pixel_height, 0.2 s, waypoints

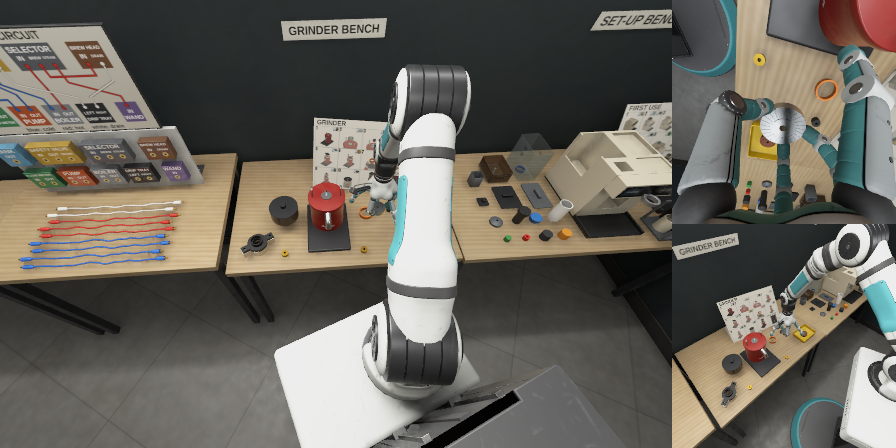R 149 813 649, 0 100 0, 59 0 81, 49, tips 0 -33 146, 90 -29 144, 18 25 146, -20 27 147, -100 -32 140. Base. Camera 1007, 0 82 58, 100 0 0

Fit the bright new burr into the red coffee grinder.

R368194242500480500486t500511495i500500500m495492496r506490496l500500500 B500500500
